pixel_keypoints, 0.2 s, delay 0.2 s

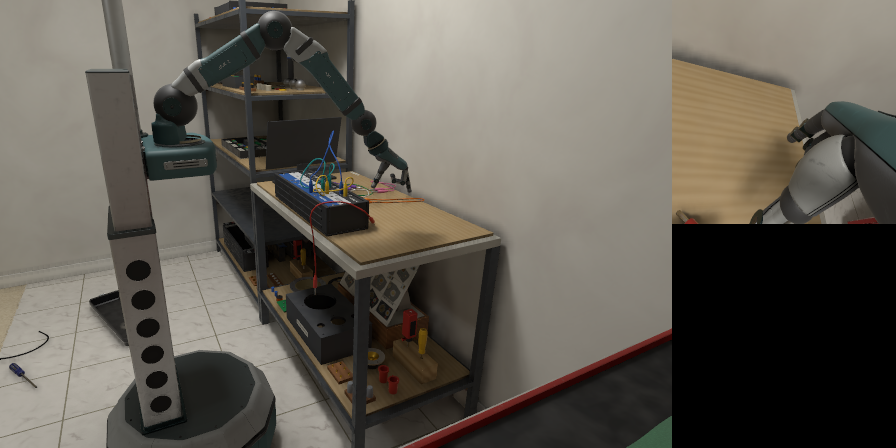R 182 -120 1438, -8 85 52, 99 13 -7, 71, tips 16 -12 123, 15 105 124, 7 44 74. Base. Camera 1339, 0 -94 -35

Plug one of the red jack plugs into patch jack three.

R536386493521440475540442485t500520501i500478501m500500499 B500500500
